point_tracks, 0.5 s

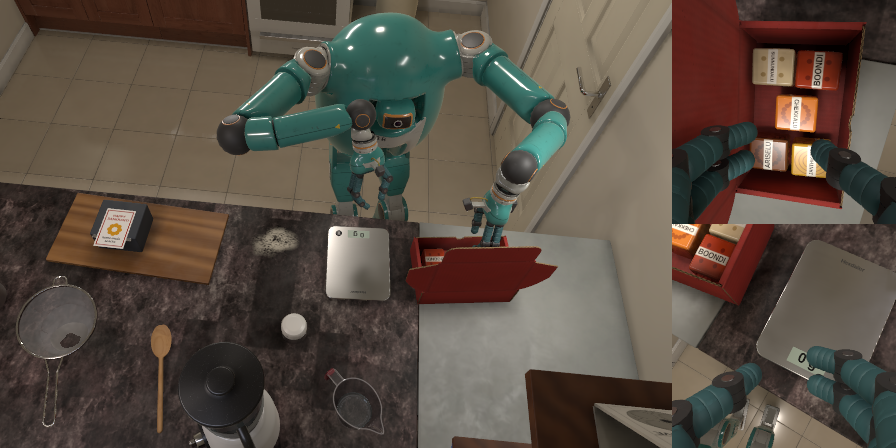R 94 -66 1407, 16 80 58, -89 37 -27, 32, tips 0 -25 146, 12 24 147, -12 24 147. L 343 33 1321, -17 65 74, -6 -76 65, 39, tips 0 28 146, 12 -27 147, -12 -29 147. Base. Camera 1317, 4 -53 -85
0: (365.8, 156.7, 1.338)
1: (380.4, 193.8, 1.414)
2: (362.8, 201.0, 1.400)
3: (0.000, -0.025, 0.146)
4: (0.012, 0.024, 0.147)
5: (-0.012, 0.024, 0.147)
10: (496.6, 203.1, 1.232)
11: (474.3, 227.3, 1.340)
12: (480.0, 246.4, 1.302)
13: (0.000, 0.028, 0.146)
14: (0.012, -0.027, 0.147)
15: (-0.012, -0.029, 0.147)
base: (0.000, 0.000, 0.000)

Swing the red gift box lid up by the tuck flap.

0: (365.8, 156.6, 1.338)
1: (380.4, 193.7, 1.414)
2: (362.8, 200.9, 1.400)
10: (500.5, 175.9, 1.155)
11: (486.8, 215.9, 1.245)
12: (493.8, 229.9, 1.200)
13: (0.000, 0.027, 0.145)
14: (0.012, -0.026, 0.147)
15: (-0.012, -0.026, 0.147)
